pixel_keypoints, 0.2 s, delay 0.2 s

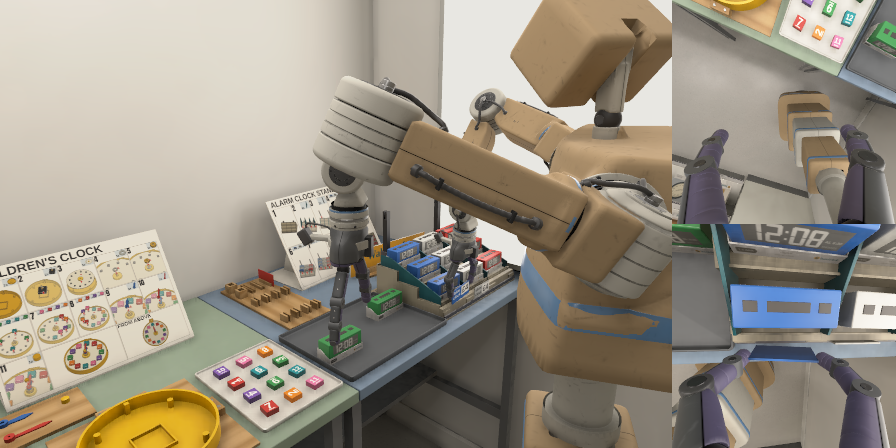R 338 167 1334, 5 89 45, 72 -34 60, 75, tips 0 -47 146, 0 45 147. L 25 144 787, 4 96 28, 37 -28 89, 126, tips 0 75 146, 0 -74 147. Base. Camera 636, -3 -96 -29

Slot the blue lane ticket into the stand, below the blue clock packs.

R626539502615606506631587500t500508499i500488499 L513526500 B500500500
